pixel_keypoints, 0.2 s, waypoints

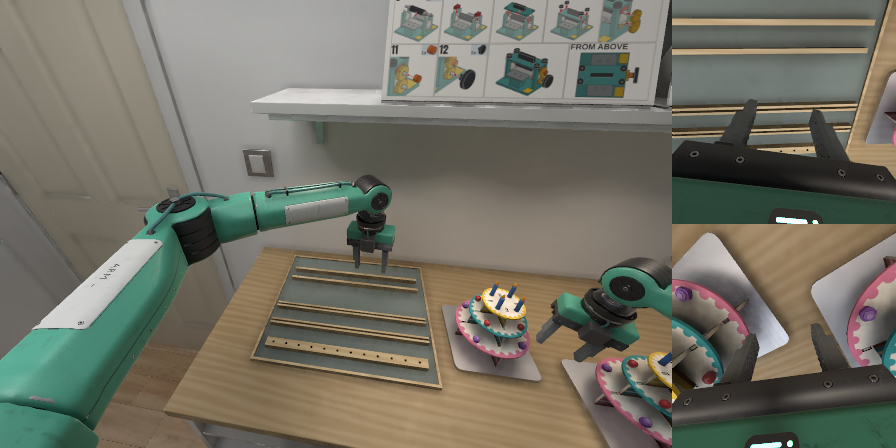R 484 263 553, -10 80 60, 84 38 -37, 60. L 92 109 682, 6 84 53, 94 12 -30, 60. Base. Camera 614, 0 -83 -55

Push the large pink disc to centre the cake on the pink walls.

R761631499701665499744696499 L560513482573576476543565486 B500500500
